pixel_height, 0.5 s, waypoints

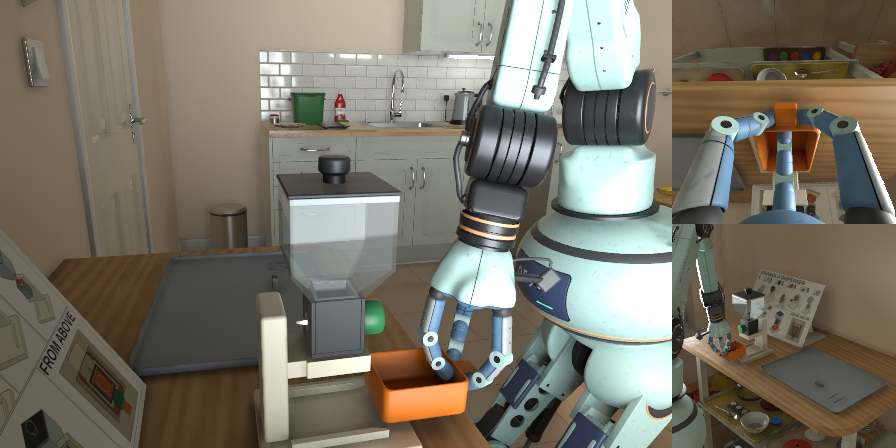R 134 305 469, -16 99 -4, -30 -8 -95, 13, tips 0 -18 146, 18 11 146, -4 3 145. Base. Camera 361, 0 28 96, 100 -1 0

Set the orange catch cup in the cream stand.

R431373050501501500487t500520489i477483484m521487482
